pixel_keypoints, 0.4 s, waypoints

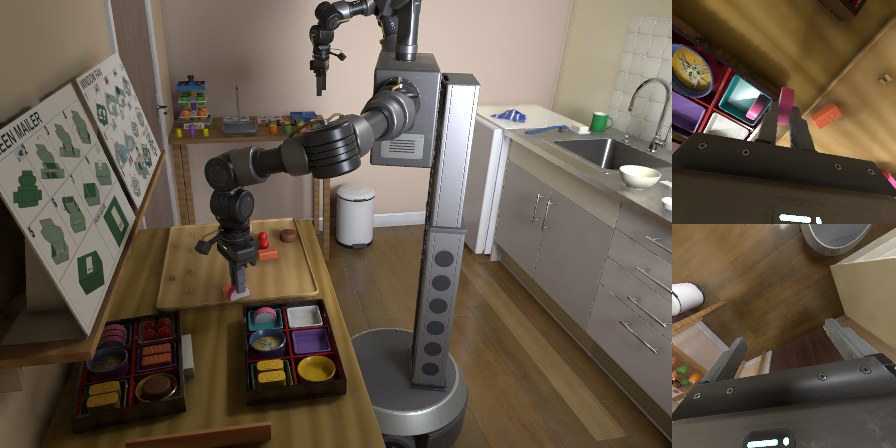R -58 -533 2039, -2 90 43, -11 43 -90, 110. L -229 143 1201, -2 90 43, -57 -37 74, 17. Base. Camera 753, 2 -90 -43

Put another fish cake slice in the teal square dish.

R485252500 L423542461425606463425617463 B500500500
